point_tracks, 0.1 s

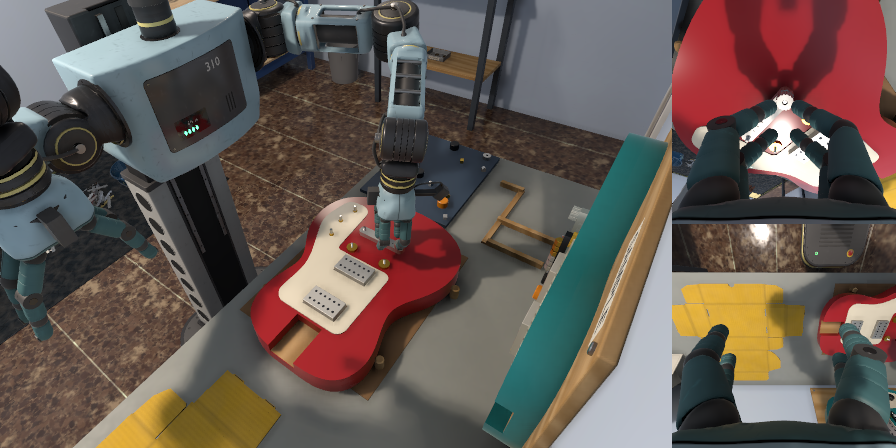R -277 62 482, 7 70 71, 60 -60 53, 112, tips 19 -66 131, 19 66 131, -19 66 131, -19 -66 131. L 103 27 818, -1 71 70, 4 70 -71, 14, tips 18 15 131, 19 -15 131, -19 -15 131, -19 15 131. Base. Camera 684, -7 -71 -71
0: (26.8, 198.5, 0.397)
1: (31.6, 319.7, 0.447)
2: (138.2, 241.5, 0.517)
3: (0.019, -0.066, 0.131)
4: (0.019, 0.066, 0.131)
5: (-0.019, 0.066, 0.131)
6: (-0.019, -0.066, 0.131)
10: (395.5, 188.8, 0.734)
11: (389.8, 243.6, 0.806)
12: (387.5, 230.7, 0.831)
13: (0.018, 0.015, 0.131)
14: (0.019, -0.015, 0.131)
15: (-0.019, -0.015, 0.131)
16: (-0.019, 0.015, 0.131)
base: (0.000, 0.000, 0.000)

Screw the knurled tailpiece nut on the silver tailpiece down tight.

0: (26.8, 198.6, 0.397)
1: (31.6, 319.7, 0.447)
2: (138.2, 241.7, 0.517)
10: (397.4, 190.5, 0.730)
11: (397.9, 245.7, 0.801)
12: (385.0, 236.0, 0.820)
13: (0.019, 0.016, 0.131)
14: (0.019, -0.016, 0.131)
